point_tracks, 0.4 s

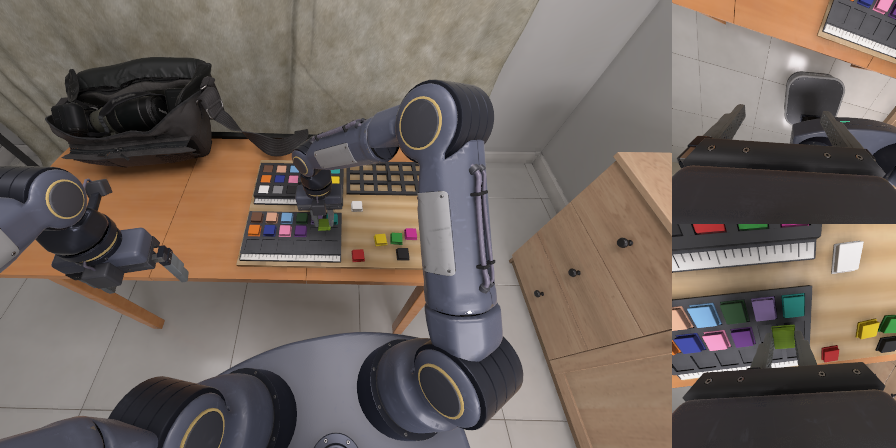R -33 -7 786, 7 61 79, 100 -3 -7, 29. L -327 96 494, 0 55 83, 99 -14 10, 110. Base. Camera 717, 0 -55 -83
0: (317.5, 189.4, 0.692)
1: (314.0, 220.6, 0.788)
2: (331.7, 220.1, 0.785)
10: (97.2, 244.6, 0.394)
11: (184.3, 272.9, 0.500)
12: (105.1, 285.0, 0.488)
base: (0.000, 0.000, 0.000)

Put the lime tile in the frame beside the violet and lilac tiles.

0: (308.3, 193.7, 0.694)
1: (310.9, 224.2, 0.789)
2: (318.1, 224.0, 0.787)
10: (97.3, 244.5, 0.394)
11: (184.3, 272.9, 0.500)
12: (105.2, 285.0, 0.488)
